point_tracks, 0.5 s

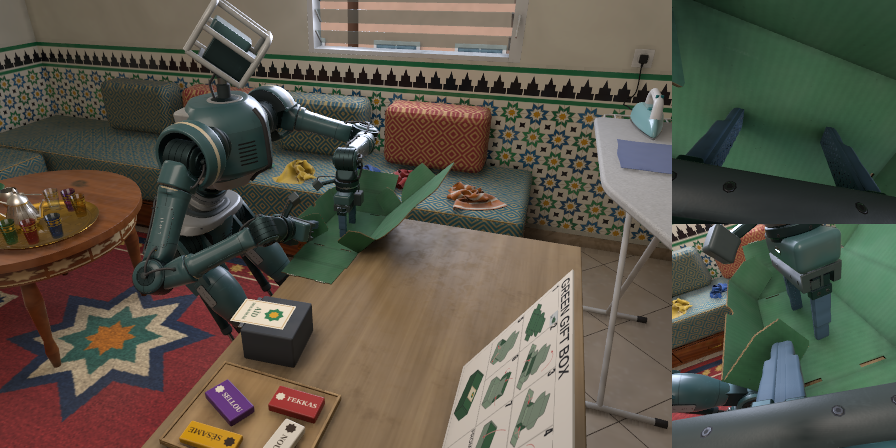R -63 2 1415, 53 -7 84, 83 25 -50, 0. L 35 7 1501, 3 88 47, 31 -45 84, 80. Base. Camera 725, -2 -88 -47
0: (285.5, 227.2, 1.313)
1: (309.4, 222.8, 1.420)
2: (315.2, 224.6, 1.409)
10: (346.0, 187.8, 1.445)
11: (351.7, 217.7, 1.542)
12: (341.8, 233.2, 1.459)
base: (0.000, 0.000, 0.000)

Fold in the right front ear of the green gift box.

0: (282.3, 230.5, 1.294)
1: (307.0, 225.8, 1.399)
2: (312.8, 227.6, 1.389)
10: (345.9, 191.2, 1.450)
11: (351.4, 220.6, 1.548)
12: (341.7, 236.5, 1.465)
